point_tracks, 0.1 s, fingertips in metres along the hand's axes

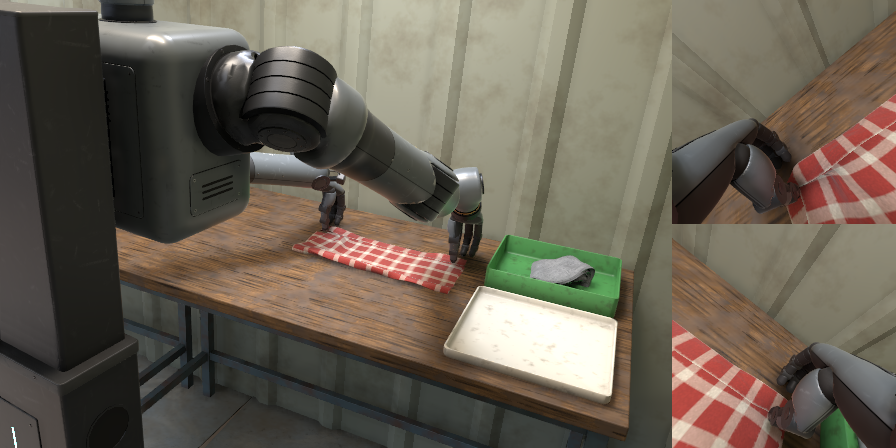R 281 66 1398, -7 93 37, 43 -30 85, 31, tips 17 23 123, 26 71 125, 6 70 124, -15 69 121. L -15 -5 1526, -6 93 36, -45 29 -84, 31, tips 17 -23 124, 26 -70 125, 6 -70 125, -15 -69 121. Base. Camera 587, 6 -93 -37
0: (463.3, 202.9, 1.354)
1: (452.8, 255.2, 1.377)
2: (458.5, 247.7, 1.420)
3 thumb: (0.017, 0.023, 0.123)
4 index: (0.026, 0.071, 0.125)
5 middle: (0.006, 0.070, 0.124)
6 ring: (-0.015, 0.069, 0.121)
10: (332.0, 175.5, 1.483)
11: (324.4, 223.8, 1.505)
12: (333.7, 218.0, 1.548)
13 thumb: (0.017, -0.023, 0.124)
14 index: (0.026, -0.070, 0.125)
15 middle: (0.006, -0.070, 0.125)
16 ring: (-0.015, -0.069, 0.121)
base: (0.000, 0.000, 0.000)

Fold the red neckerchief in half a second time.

0: (463.3, 202.7, 1.356)
1: (452.8, 254.9, 1.379)
2: (458.5, 247.5, 1.421)
4 index: (0.026, 0.070, 0.125)
5 middle: (0.006, 0.071, 0.125)
6 ring: (-0.014, 0.070, 0.121)
10: (332.5, 175.5, 1.485)
11: (324.9, 223.7, 1.506)
12: (334.1, 218.0, 1.549)
14 index: (0.025, -0.070, 0.125)
16 ring: (-0.014, -0.070, 0.121)
